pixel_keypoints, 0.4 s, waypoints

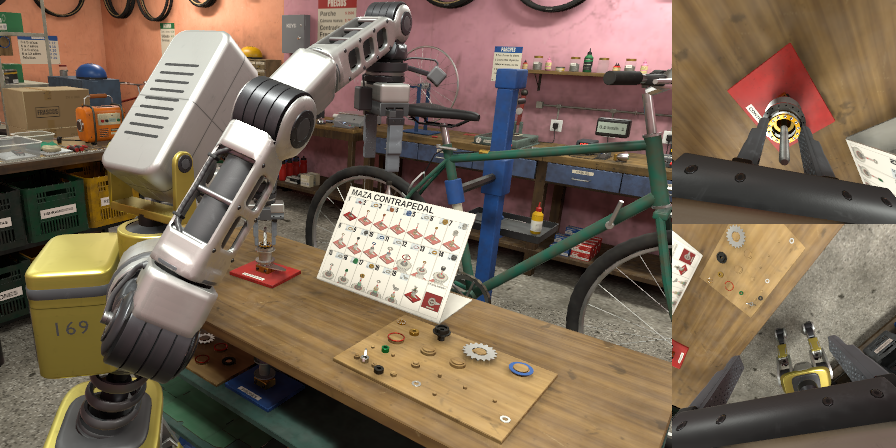R 73 -111 894, -3 95 31, 24 30 -92, 110. L -214 50 1622, -3 95 31, 99 -2 17, 39. Base. Camera 661, 3 -95 -31

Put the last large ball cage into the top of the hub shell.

R547288501 L428468502433526499425526503 B500500500
